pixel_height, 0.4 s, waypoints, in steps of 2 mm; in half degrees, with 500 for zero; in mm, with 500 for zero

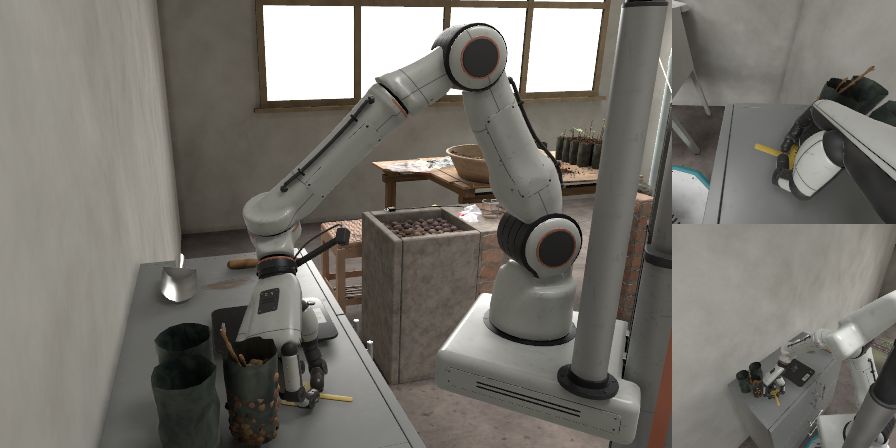R -37 499 693, 33 94 -7, -25 2 -97, 0, tips 25 51 154, 26 78 157, 9 64 90, -14 60 80, -31 59 73. Camera 1297, 0 30 95, 100 1 0

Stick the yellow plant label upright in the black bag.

R315398398500500500501t500503498i501495498m500500500r500500500l501500501
